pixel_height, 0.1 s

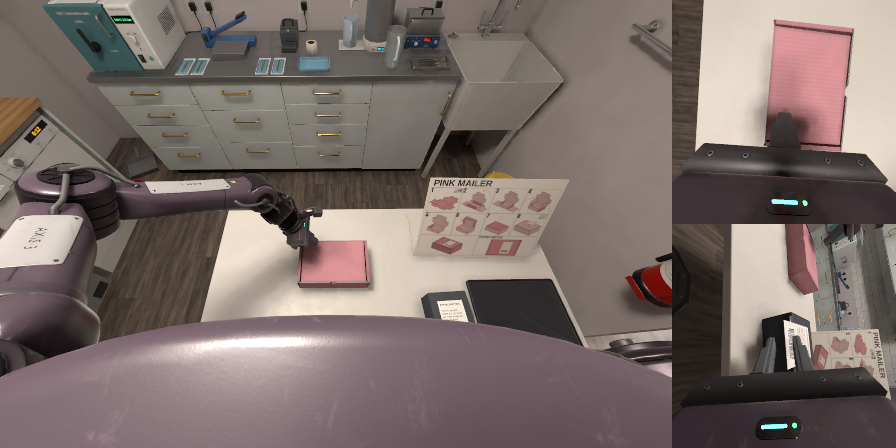R 358 746 32, -55 40 73, -2 -88 47, 24. L -72 699 338, 39 92 0, 1 0 -100, 0. Base. Head 0 60. Camera 828, 0 87 50, 100 0 0

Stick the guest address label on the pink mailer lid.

R462341081500500500500 L313240128 B500500500
